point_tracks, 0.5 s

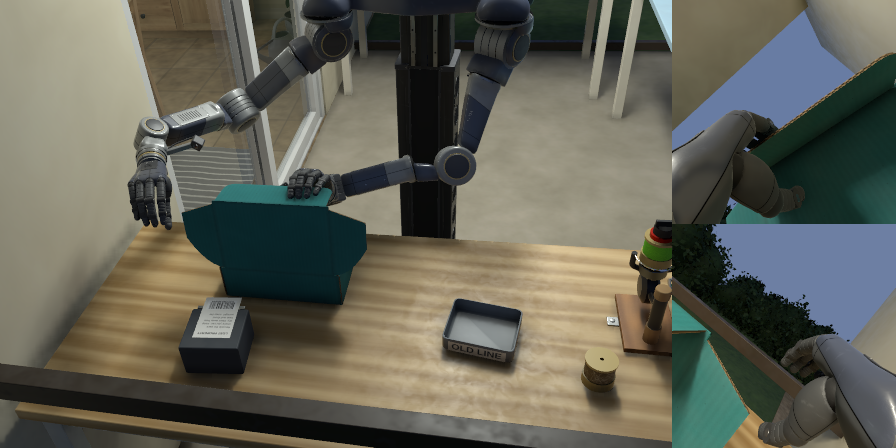R -349 -5 1374, 19 98 -8, 7 -10 -99, 73, tips 15 3 124, 21 91 125, 4 90 125, -12 91 122, -28 91 108. L -82 -36 1397, -20 64 -74, 9 76 64, 49, tips 15 -16 124, 21 -81 125, 4 -81 125, -12 -80 122, -27 -78 110. Camera 1030, -9 -79 -60
0: (153.5, 162.8, 1.384)
1: (167.0, 222.6, 1.420)
2: (158.9, 217.9, 1.328)
3: (0.015, 0.003, 0.124)
4: (0.021, 0.091, 0.125)
5: (0.004, 0.090, 0.125)
6: (-0.012, 0.091, 0.122)
7: (-0.028, 0.091, 0.108)
10: (308.9, 171.6, 1.486)
11: (297.6, 218.7, 1.420)
12: (293.2, 192.4, 1.375)
13: (0.015, -0.016, 0.124)
14: (0.021, -0.081, 0.125)
15: (0.004, -0.081, 0.125)
16: (-0.012, -0.080, 0.122)
17: (-0.027, -0.078, 0.110)

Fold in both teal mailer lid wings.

0: (153.2, 163.6, 1.384)
1: (166.9, 223.4, 1.420)
2: (158.7, 218.7, 1.328)
7: (-0.028, 0.092, 0.108)
10: (305.9, 157.6, 1.455)
11: (296.4, 209.0, 1.404)
12: (291.3, 188.6, 1.357)
14: (0.021, -0.072, 0.126)
15: (0.004, -0.074, 0.125)
16: (-0.012, -0.076, 0.121)
17: (-0.027, -0.080, 0.109)
